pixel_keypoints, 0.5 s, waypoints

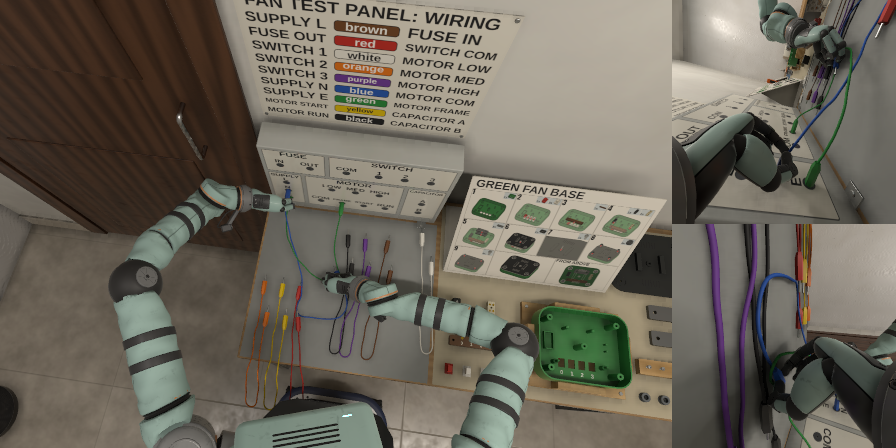R 3 132 1170, -4 -33 94, -100 7 -2, 3, tips 15 27 90, 16 48 91, 5 36 57. L -126 -53 1147, 42 -9 90, -91 -11 41, 0, tips 15 -33 90, 16 -43 91, 6 -38 53. Base. Camera 1146, 0 -36 -93

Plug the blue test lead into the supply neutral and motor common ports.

R495589511496557510491558510t501507497i501493497m500501496 L426467505449464505455465505t503480487i505519485m500500500 B500501500
